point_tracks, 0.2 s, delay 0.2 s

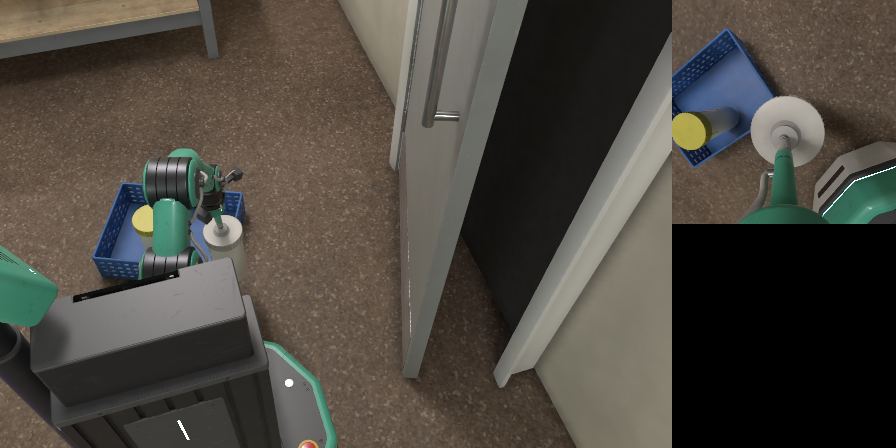R -304 20 1678, -2 45 89, 81 53 -25, 0. Camera 1684, 2 -60 -80
0: (214.2, 209.3, 1.570)
1: (218.2, 228.3, 1.680)
2: (224.0, 232.3, 1.675)

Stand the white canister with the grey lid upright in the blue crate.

0: (192.4, 187.9, 1.607)
1: (196.4, 207.8, 1.716)
2: (202.5, 211.0, 1.713)
